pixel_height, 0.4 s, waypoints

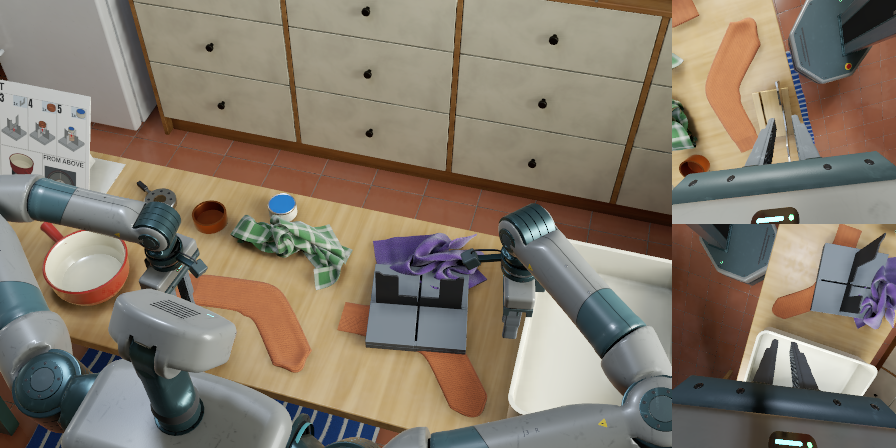R 246 1265 856, 0 100 0, 13 0 99, 22. L -377 1373 986, 0 100 0, -44 0 -90, 30. Base. Camera 1522, -4 75 66, 100 5 0

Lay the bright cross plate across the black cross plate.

R508324257 L193339041500499499500 B500500500
